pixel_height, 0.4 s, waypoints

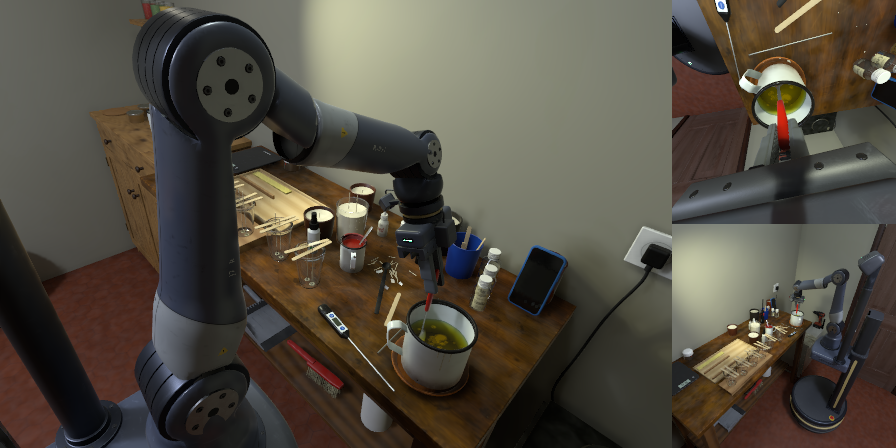R 187 426 493, 27 94 -21, 61 0 79, 15. Base. Camera 618, 2 54 84, 100 -4 0

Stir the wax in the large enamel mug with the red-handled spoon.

R455301193500500500493 B500500500
